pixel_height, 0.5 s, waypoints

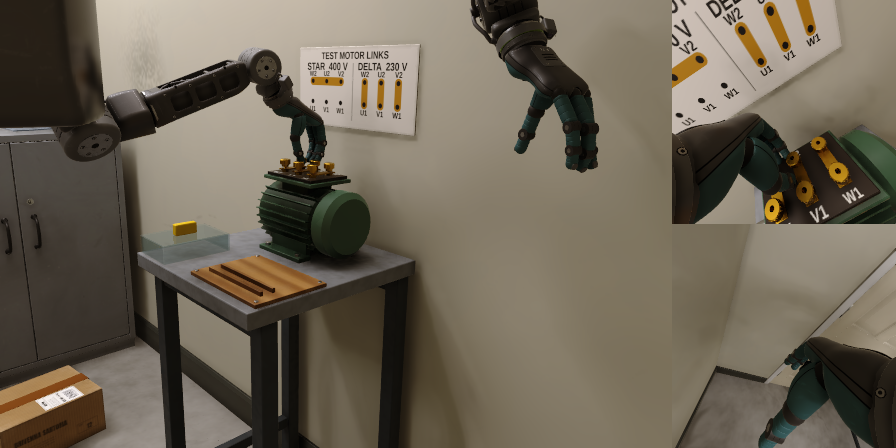R 289 93 735, 2 100 4, 41 3 -91, 96, tips 15 -12 123, 21 106 124, 4 106 125, -13 107 122. L -57 178 1212, 6 100 -5, -73 1 -68, 23, tips 14 -29 124, 21 -67 126, 4 -67 126, -13 -69 123. Base. Camera 370, 1 26 97, 100 -2 0

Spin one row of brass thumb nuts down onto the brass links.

R551152277500500500500 L341165189499501500498t500501500i500502499m500502499r500504499 B500500500
